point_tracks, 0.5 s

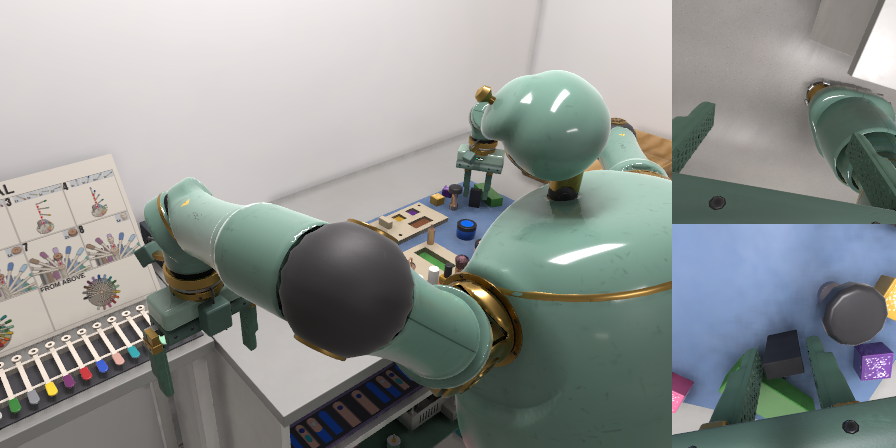R 360 -80 1489, 0 85 52, -94 -18 30, 38. L -161 174 736, 0 86 51, 75 -34 56, 110. Base. Camera 745, 0 -86 -52
0: (480.9, 149.1, 1.427)
1: (486.2, 193.9, 1.480)
2: (463.6, 190.1, 1.498)
10: (196.7, 283.9, 0.674)
11: (251.1, 336.7, 0.772)
12: (161.4, 385.2, 0.699)
base: (0.000, 0.000, 0.000)

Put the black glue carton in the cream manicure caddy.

0: (481.1, 149.5, 1.426)
1: (478.8, 193.1, 1.486)
2: (471.0, 191.7, 1.492)
10: (196.5, 284.1, 0.674)
11: (250.9, 336.8, 0.772)
12: (161.2, 385.4, 0.699)
